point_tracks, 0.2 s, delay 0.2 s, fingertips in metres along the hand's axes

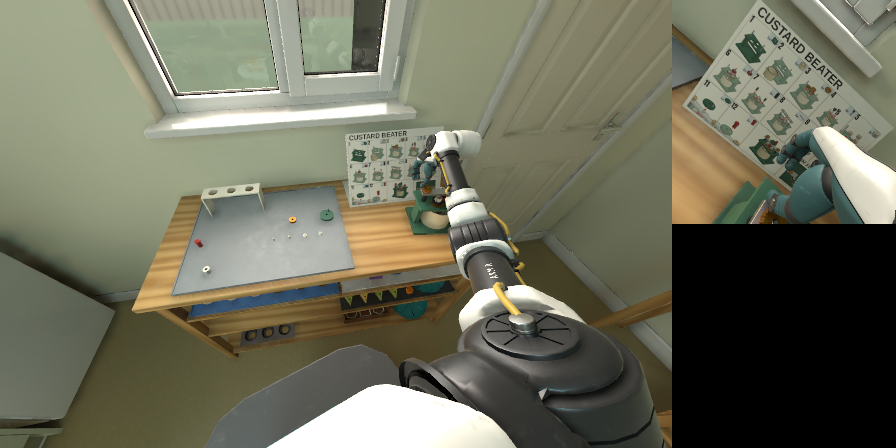R 312 -161 832, 0 67 74, -24 -72 65, 34, tips 17 25 124, 23 74 125, 6 74 126, -10 41 66, -21 39 59. Base. Head -25 48. Camera 1542, 0 -67 -75
0: (429.1, 150.3, 0.743)
1: (422.6, 184.1, 0.814)
2: (415.5, 175.4, 0.850)
3 thumb: (0.017, 0.025, 0.124)
4 index: (0.023, 0.074, 0.125)
5 middle: (0.006, 0.074, 0.126)
6 ring: (-0.010, 0.041, 0.066)
7 little: (-0.021, 0.039, 0.059)
base: (0.000, 0.000, 0.000)
head: (-0.438, 0.836)

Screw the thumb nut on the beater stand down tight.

0: (432.9, 150.1, 0.745)
1: (427.1, 184.8, 0.813)
2: (418.4, 174.4, 0.855)
3 thumb: (0.008, 0.014, 0.124)
4 index: (0.023, 0.075, 0.125)
6 ring: (-0.010, 0.041, 0.065)
